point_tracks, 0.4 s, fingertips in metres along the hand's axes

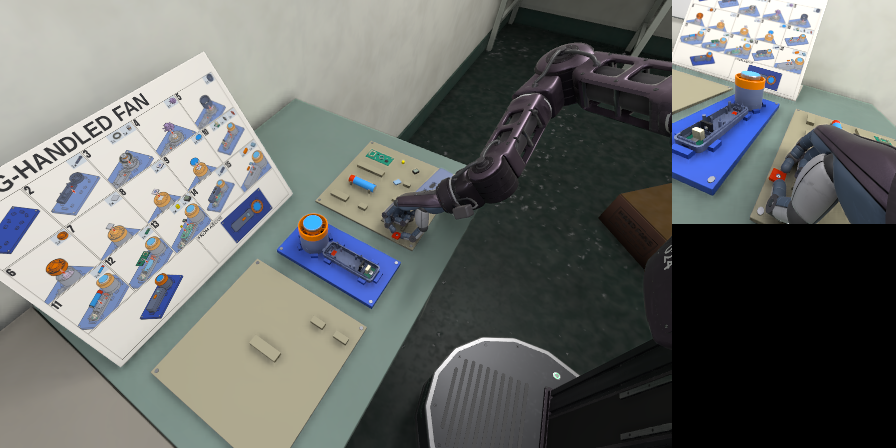R 118 22 689, -32 81 50, -79 -51 33, 4, tips 15 26 90, 15 49 92, 6 36 57, -8 34 51, -18 34 46. Base. Camera 561, -2 -61 -79
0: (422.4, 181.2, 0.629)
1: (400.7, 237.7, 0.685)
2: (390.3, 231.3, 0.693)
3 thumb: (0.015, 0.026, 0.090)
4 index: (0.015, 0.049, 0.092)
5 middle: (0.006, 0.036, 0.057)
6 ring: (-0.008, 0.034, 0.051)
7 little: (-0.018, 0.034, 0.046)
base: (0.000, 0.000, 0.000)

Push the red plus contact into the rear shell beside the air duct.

0: (421.9, 178.2, 0.623)
1: (400.4, 235.0, 0.680)
2: (391.5, 229.8, 0.687)
3 thumb: (0.015, 0.031, 0.088)
4 index: (0.016, 0.045, 0.089)
5 middle: (0.006, 0.037, 0.054)
6 ring: (-0.008, 0.035, 0.048)
7 little: (-0.018, 0.034, 0.043)
